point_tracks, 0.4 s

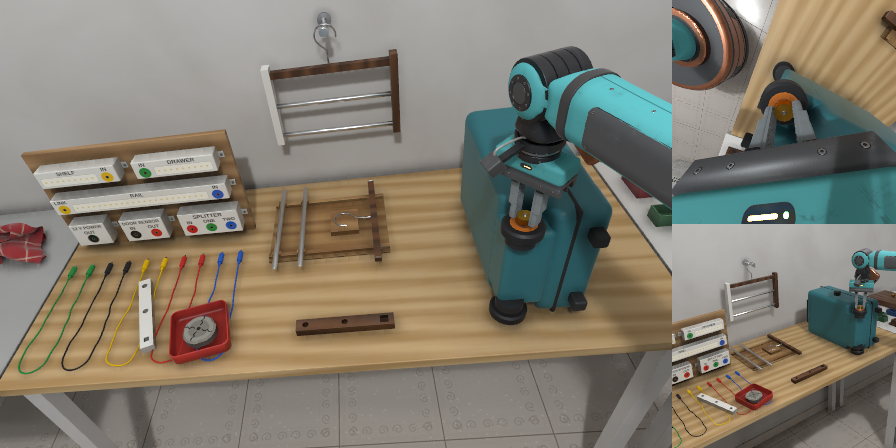R 308 -16 762, 12 74 66, -65 -44 62, 24. Camera 1570, -12 -74 -66
0: (536.1, 150.5, 0.683)
1: (536.8, 218.8, 0.749)
2: (512.4, 207.1, 0.776)

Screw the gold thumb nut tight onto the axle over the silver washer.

0: (536.2, 150.4, 0.683)
1: (524.9, 216.9, 0.755)
2: (524.3, 208.8, 0.769)
